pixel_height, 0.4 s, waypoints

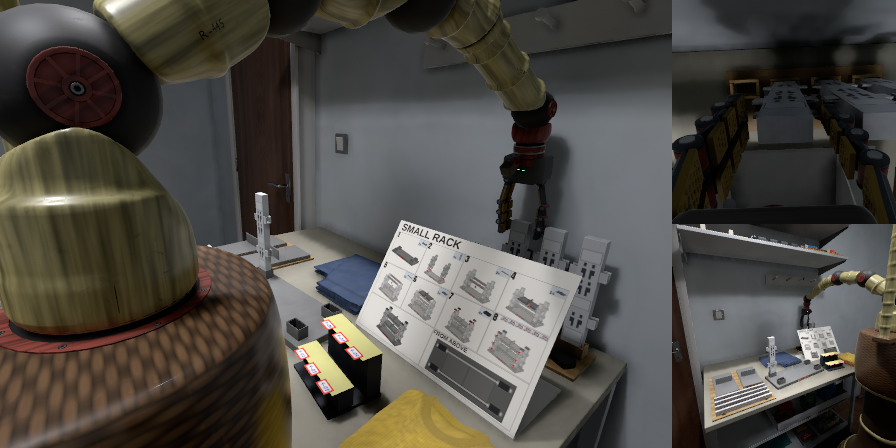R 459 243 795, 11 99 8, 59 0 -81, 66. Base. Camera 514, 0 29 96, 100 -1 0

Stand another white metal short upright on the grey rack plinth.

R520226271500500500464 B500500500
